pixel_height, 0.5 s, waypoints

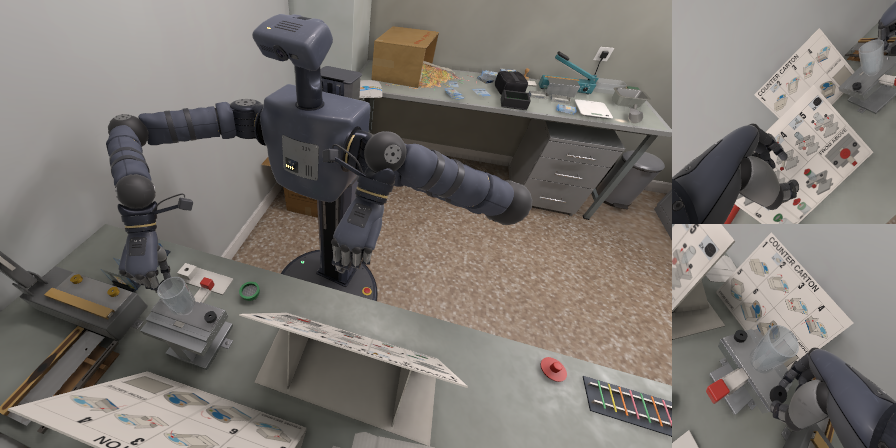R -405 623 413, 0 100 0, 7 0 -100, 11, tips 15 28 124, 16 62 125, 6 45 63, -10 42 56, -22 42 51. L 25 497 386, 0 100 0, 47 0 88, 18, tips 16 -24 124, 15 -70 125, 6 -44 74, -10 -40 66, -21 -39 60. Base. Camera 811, 0 72 70, 100 0 0

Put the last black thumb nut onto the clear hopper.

R157295170499492500489t501511497i502490497m500500500r499500501l500500500 L346258314t500500500i500500499m500500500r500500499l500500500 B500500500
